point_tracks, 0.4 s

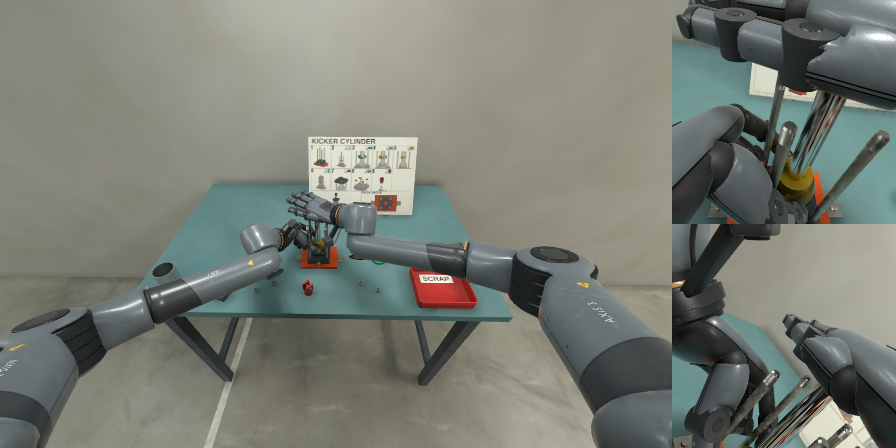R -78 2 743, -31 46 83, -63 -76 18, 28, tips 58 103 74, 33 142 97, 6 153 101, -22 144 97. L -63 64 768, 71 48 51, 20 56 -80, 25, tips 16 -18 124, 26 -76 125, 6 -44 65, -13 -41 58. Base. Head 0 42. Camera 633, 0 -74 -67
0: (319.7, 203.4, 0.643)
1: (314.4, 229.7, 0.739)
2: (305.0, 218.0, 0.748)
3: (0.058, 0.103, 0.074)
4: (0.033, 0.142, 0.097)
5: (0.006, 0.153, 0.101)
6: (-0.022, 0.144, 0.097)
10: (284.4, 225.1, 0.707)
11: (316.2, 247.5, 0.750)
12: (314.3, 238.7, 0.786)
13: (0.016, -0.018, 0.124)
14: (0.026, -0.076, 0.125)
15: (0.006, -0.044, 0.065)
16: (-0.013, -0.041, 0.058)
base: (0.000, 0.000, 0.000)
head: (0.001, 0.733)

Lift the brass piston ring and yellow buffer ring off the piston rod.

0: (320.2, 209.2, 0.656)
1: (314.7, 234.2, 0.752)
2: (305.4, 222.4, 0.760)
10: (283.9, 223.5, 0.706)
11: (315.5, 244.1, 0.757)
12: (314.3, 238.7, 0.779)
13: (0.019, -0.031, 0.122)
14: (0.025, -0.065, 0.123)
15: (0.006, -0.045, 0.063)
16: (-0.013, -0.042, 0.057)
head: (0.002, 0.733)
